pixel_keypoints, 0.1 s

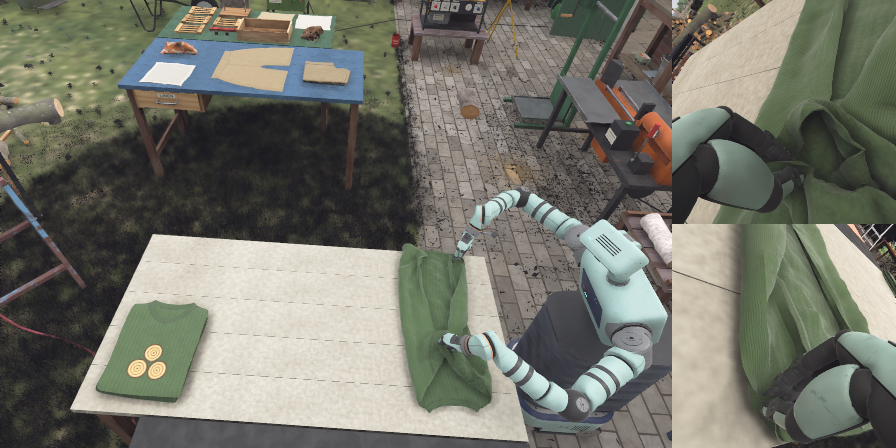R 519 137 1759, -4 68 73, -74 47 -48, 0, tips 15 37 102, 18 46 104, 7 46 104. L 379 430 1432, -5 68 73, 79 48 -39, 0, tips 18 -42 101, 18 -49 106, 6 -41 102. Base. Camera 1372, 4 -68 -73

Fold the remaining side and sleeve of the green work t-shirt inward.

R630519500t503532479i497476486m497488494 L617659502t501472480i498527485m499507495 B500500500
